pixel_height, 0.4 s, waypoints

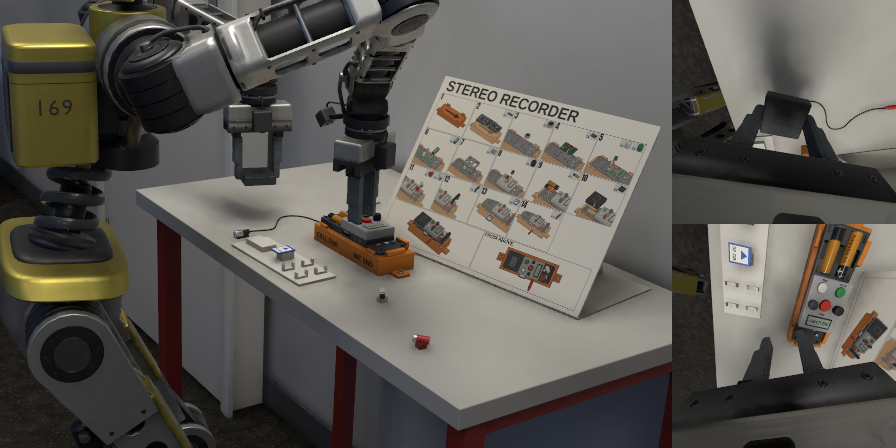R 62 515 1542, 0 100 1, 51 -1 86, 34. L -115 527 1774, 1 100 -6, 96 0 29, 55. Base. Camera 615, 1 33 94, 100 -4 0

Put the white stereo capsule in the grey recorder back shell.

R384248081499455500500 L324177106499476499492 B500500500
